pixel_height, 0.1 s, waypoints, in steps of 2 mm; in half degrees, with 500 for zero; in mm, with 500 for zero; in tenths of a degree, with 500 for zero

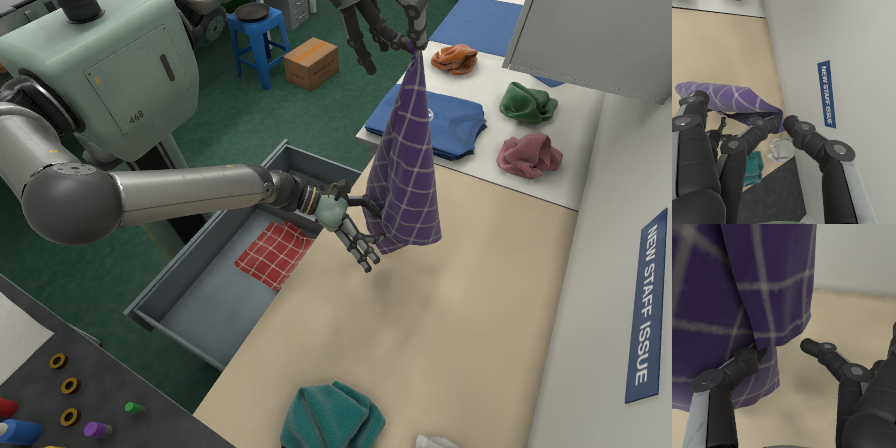R 66 637 455, 91 39 -14, -15 -1 -99, 34, tips 0 -27 145, 23 102 129, 0 25 146, -23 99 132. L 90 246 477, 66 74 -12, 54 -58 -62, 0, tips 0 8 146, 23 -81 144, 0 -8 148, -23 -78 145. Base. Camera 1592, -4 81 59, 100 4 0

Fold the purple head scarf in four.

R382223477500500501499t500500500i500500500m500499500r500504496 L411039672499500500500t500473484i500500500m500540472r500500500 B500501499
